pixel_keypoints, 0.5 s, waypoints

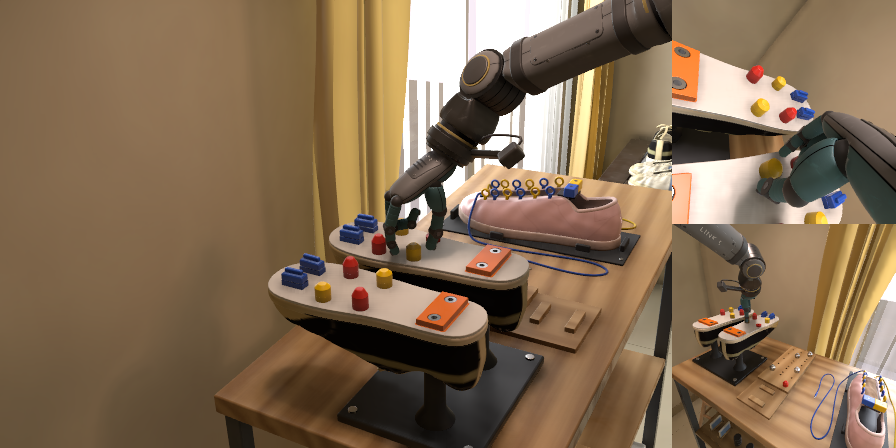R 98 24 969, 6 91 42, -97 15 -19, 19, tips 15 19 105, 12 65 106, 6 36 61. Base. Camera 612, -6 -91 -42

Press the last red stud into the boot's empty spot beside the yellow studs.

R631320557643449553618455555t498500500i501494500m500500501 B500500500
